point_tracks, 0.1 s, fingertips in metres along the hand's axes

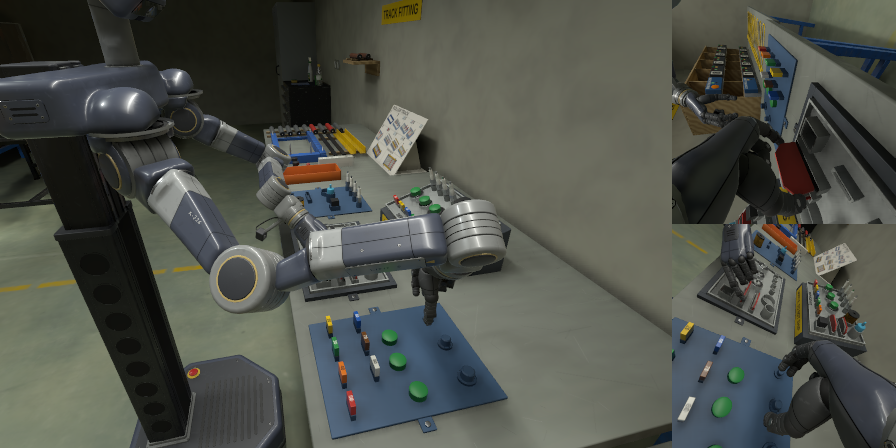R 159 142 621, 1 88 47, 4 -47 88, 58, tips 15 10 125, 24 83 125, 6 83 125, -10 41 66, -21 39 60. L 3 97 872, 70 54 46, -22 -45 87, 49, tips 15 -4 124, 16 -90 126, 6 -45 63, -10 -43 56, -22 -42 51. Base. Camera 544, -1 -88 -47
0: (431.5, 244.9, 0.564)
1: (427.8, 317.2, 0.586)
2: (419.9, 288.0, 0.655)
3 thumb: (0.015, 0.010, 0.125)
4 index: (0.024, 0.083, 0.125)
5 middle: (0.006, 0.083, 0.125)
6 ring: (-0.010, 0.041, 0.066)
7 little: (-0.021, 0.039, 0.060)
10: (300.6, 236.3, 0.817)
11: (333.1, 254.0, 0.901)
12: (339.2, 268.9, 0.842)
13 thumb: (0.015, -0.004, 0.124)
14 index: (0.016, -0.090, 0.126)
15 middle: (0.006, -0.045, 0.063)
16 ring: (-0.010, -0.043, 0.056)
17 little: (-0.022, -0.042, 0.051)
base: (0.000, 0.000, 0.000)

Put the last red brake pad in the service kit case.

0: (431.4, 244.9, 0.564)
1: (427.8, 317.2, 0.586)
2: (419.8, 288.0, 0.655)
6 ring: (-0.010, 0.041, 0.065)
10: (300.1, 237.5, 0.818)
11: (333.3, 256.7, 0.896)
12: (338.0, 268.3, 0.850)
13 thumb: (0.015, -0.015, 0.124)
14 index: (0.015, -0.078, 0.125)
16 ring: (-0.010, -0.043, 0.055)
